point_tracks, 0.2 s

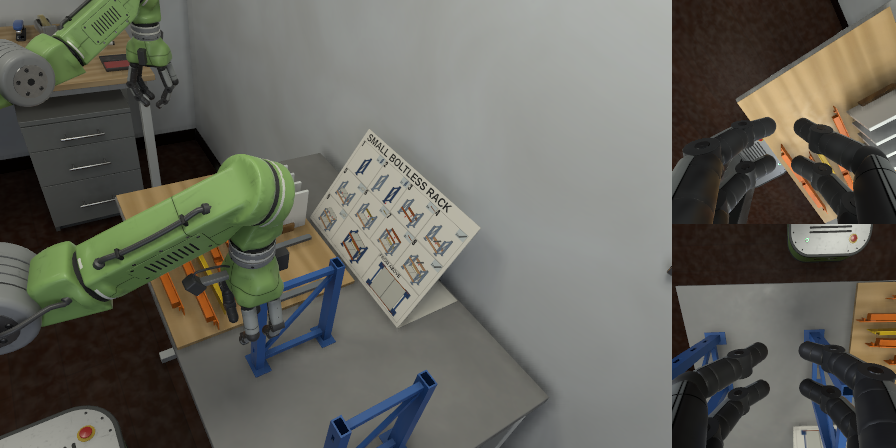R -130 148 708, -14 74 66, -51 -62 59, 25, tips 18 -21 146, 18 20 146, -18 21 146, -18 -21 146. L -436 -303 1126, -13 74 66, 99 12 6, 14, tips 18 15 147, 18 -15 147, -18 -14 147, -18 15 146. Base. Camera 872, 13 -74 -65
0: (250.8, 267.3, 0.629)
1: (255.4, 332.0, 0.695)
2: (243.4, 309.7, 0.722)
3: (0.018, -0.021, 0.146)
4: (0.018, 0.020, 0.146)
5: (-0.018, 0.021, 0.146)
6: (-0.018, -0.021, 0.146)
10: (147.5, 48.1, 1.047)
11: (161.3, 98.3, 1.127)
12: (146.9, 96.4, 1.125)
13: (0.018, 0.015, 0.147)
14: (0.018, -0.015, 0.147)
15: (-0.018, -0.014, 0.147)
16: (-0.018, 0.015, 0.146)
base: (0.000, 0.000, 0.000)

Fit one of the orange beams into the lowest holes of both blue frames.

0: (251.1, 264.8, 0.632)
1: (255.8, 329.9, 0.698)
2: (243.6, 307.5, 0.725)
3: (0.018, -0.020, 0.146)
4: (0.018, 0.021, 0.146)
10: (148.1, 48.3, 1.052)
11: (161.8, 98.4, 1.132)
12: (147.4, 96.5, 1.129)
15: (-0.018, -0.015, 0.146)
16: (-0.018, 0.014, 0.146)
base: (0.001, 0.001, 0.000)
